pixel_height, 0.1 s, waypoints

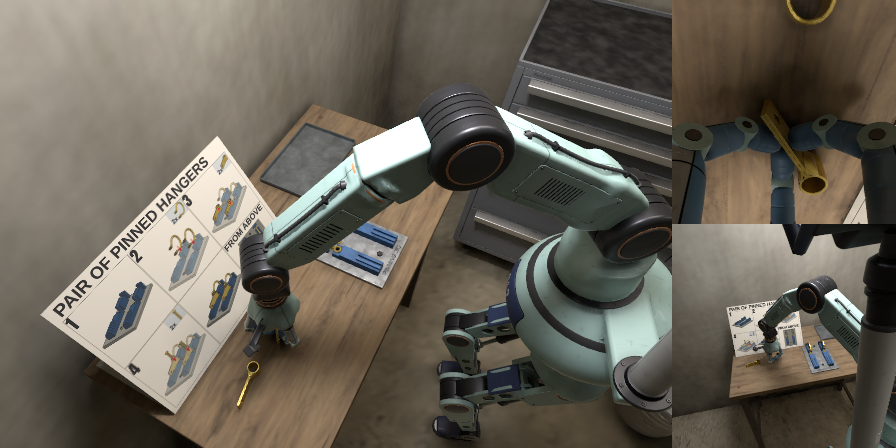R -109 853 370, 0 100 0, -65 0 76, 4, tips 0 -10 132, 11 6 133, -7 3 133. Base. Camera 861, 0 80 60, 100 -1 0

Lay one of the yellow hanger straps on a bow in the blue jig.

R278327017500501500496t500508495i488494491m510495491 B500500500
